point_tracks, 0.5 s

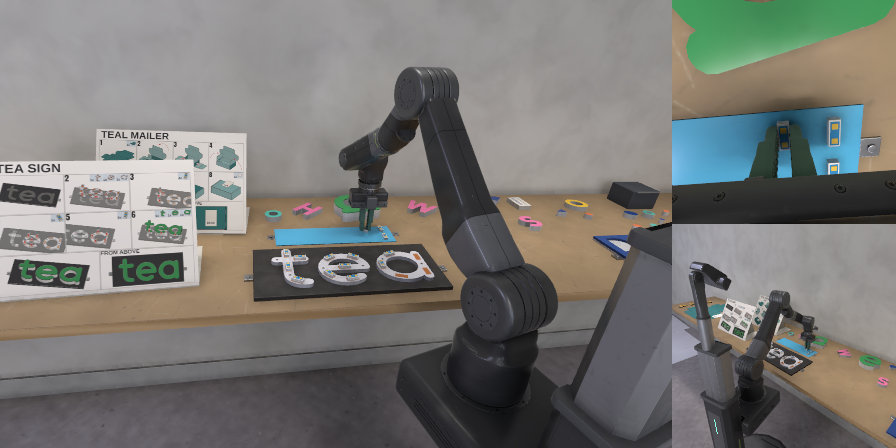R 91 7 1292, -7 90 44, 98 -2 19, 11. Base. Camera 586, 6 -90 -44
0: (368.0, 189.4, 1.239)
1: (359.4, 225.4, 1.289)
2: (369.0, 225.2, 1.295)
base: (0.000, 0.000, 0.000)

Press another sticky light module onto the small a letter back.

0: (369.3, 182.5, 1.224)
1: (362.2, 219.2, 1.274)
2: (368.5, 219.0, 1.278)
